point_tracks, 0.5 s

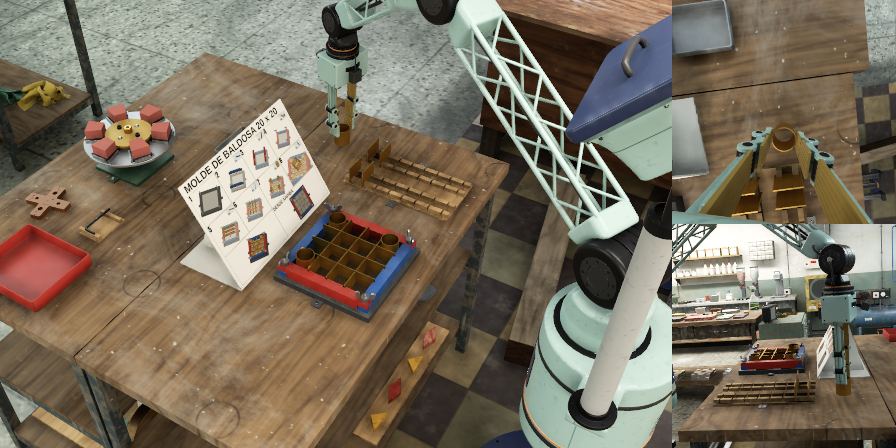R 18 -290 2252, 0 73 69, 73 -47 50, 45. Base. Camera 1403, 0 -73 -68
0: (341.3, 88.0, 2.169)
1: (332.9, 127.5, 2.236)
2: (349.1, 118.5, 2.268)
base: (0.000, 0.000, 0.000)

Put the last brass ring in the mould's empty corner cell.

0: (343.3, 84.3, 2.059)
1: (336.1, 125.4, 2.128)
2: (350.2, 117.5, 2.155)
